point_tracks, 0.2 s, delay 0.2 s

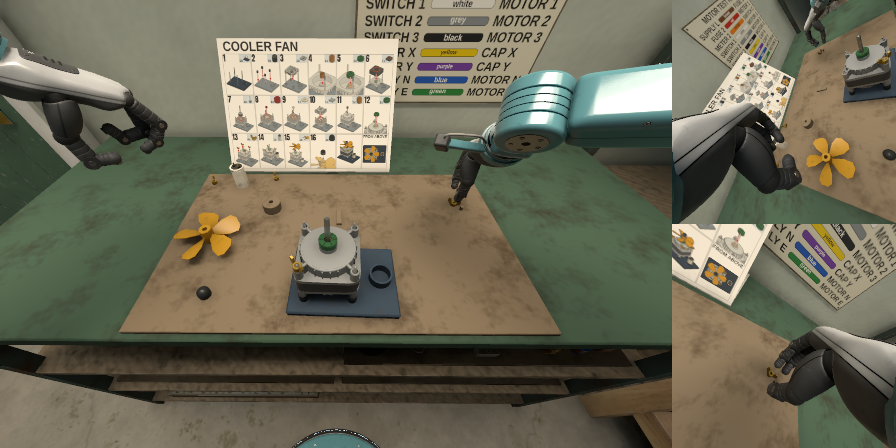R 249 -69 494, 0 67 74, 37 -68 63, 24, tips 15 27 124, 24 66 125, 7 66 125. L -284 -91 347, 0 67 74, -71 52 -47, 13, tips 17 -27 106, 17 -67 107, 6 -43 75. Base. Head 0 48. Camera 399, 0 -67 -74
0: (486.0, 132.6, 0.405)
1: (457.9, 195.6, 0.480)
2: (459.2, 182.5, 0.508)
3: (0.015, 0.027, 0.124)
4: (0.024, 0.066, 0.125)
5: (0.007, 0.066, 0.125)
10: (65.1, 60.3, 0.258)
11: (121.7, 163.6, 0.339)
12: (146.9, 154.4, 0.354)
13: (0.017, -0.027, 0.106)
14: (0.017, -0.067, 0.107)
15: (0.006, -0.043, 0.075)
base: (0.000, 0.000, 0.000)
head: (0.000, 0.838)

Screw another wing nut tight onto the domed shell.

0: (493.3, 135.7, 0.428)
1: (462.8, 194.6, 0.505)
2: (468.7, 183.6, 0.529)
10: (65.0, 60.0, 0.258)
11: (121.5, 163.5, 0.339)
12: (146.9, 154.2, 0.354)
